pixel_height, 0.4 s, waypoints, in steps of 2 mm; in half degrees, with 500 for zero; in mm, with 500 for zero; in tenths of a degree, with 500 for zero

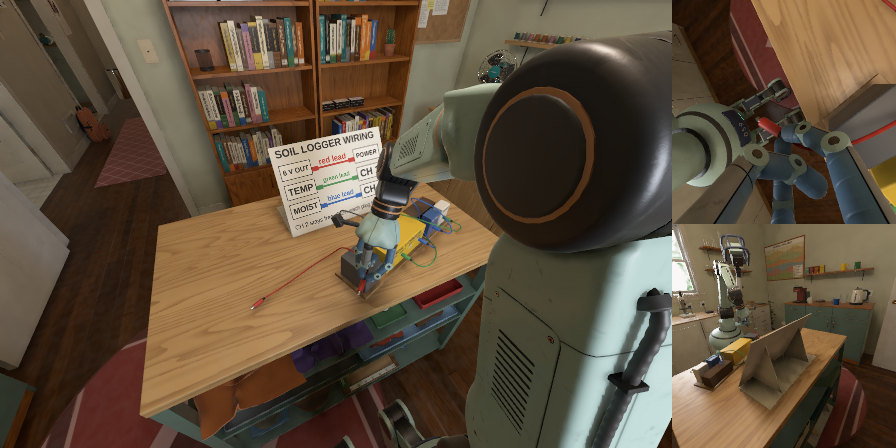R 65 461 345, -22 92 -33, 52 40 76, 13, tips 0 29 102, 7 2 144, -8 3 145. Base. Camera 1413, 0 66 75, 100 0 0

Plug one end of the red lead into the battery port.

R381286465500549500487t500500500i488500494m511498494 B500500500
